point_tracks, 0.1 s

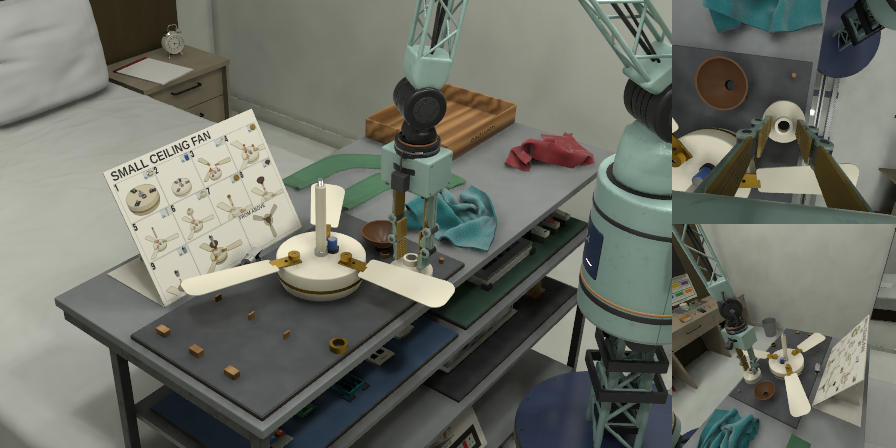R 159 58 1857, 0 86 51, 75 34 -57, 49. Base. Camera 1885, 0 -86 -51
0: (413.5, 200.8, 1.796)
1: (398.0, 245.1, 1.877)
2: (424.2, 256.8, 1.838)
base: (0.000, 0.000, 0.000)

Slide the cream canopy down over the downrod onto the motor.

0: (413.3, 200.8, 1.796)
1: (403.1, 247.4, 1.869)
2: (418.7, 254.4, 1.846)
